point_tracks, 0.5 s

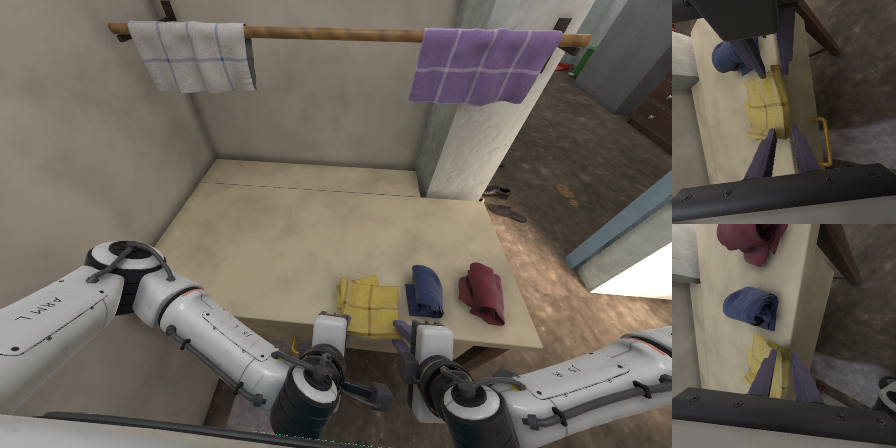R 133 230 526, -7 6 100, -8 99 -7, 28. L 17 222 534, 20 8 98, -9 99 -7, 28. Base. Head 6 49. Camera 1358, 0 -66 -75
0: (422.7, 361.0, 0.407)
1: (399.5, 321.6, 0.528)
2: (398.0, 345.0, 0.524)
10: (330.6, 351.6, 0.417)
11: (341.9, 339.7, 0.532)
12: (343.9, 316.5, 0.535)
base: (0.000, 0.000, 0.000)
head: (0.099, 0.850)

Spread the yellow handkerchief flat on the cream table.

0: (428.8, 349.1, 0.387)
1: (402.2, 318.1, 0.510)
2: (401.5, 345.5, 0.499)
10: (328.7, 341.0, 0.398)
11: (340.4, 338.5, 0.510)
12: (342.6, 312.2, 0.518)
